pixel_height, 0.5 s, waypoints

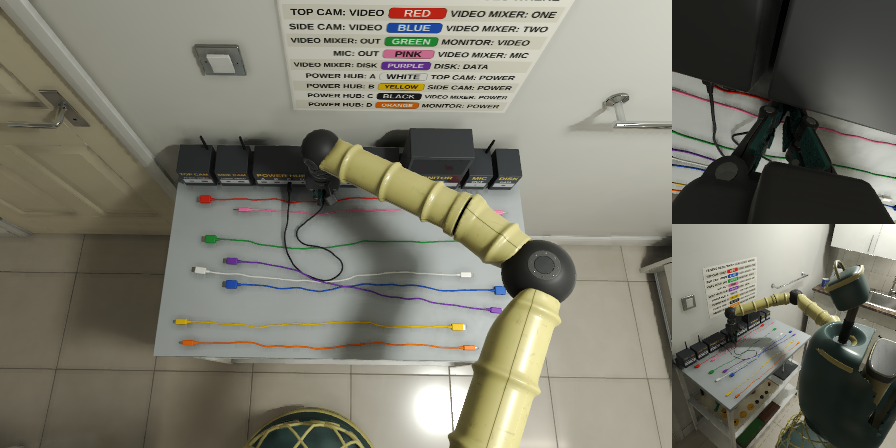R -31 1075 459, 0 100 -1, 100 0 -1, 11. Base. Camera 1119, 0 94 33, 100 0 0

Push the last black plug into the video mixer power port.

R324190045502500500489 B501500500
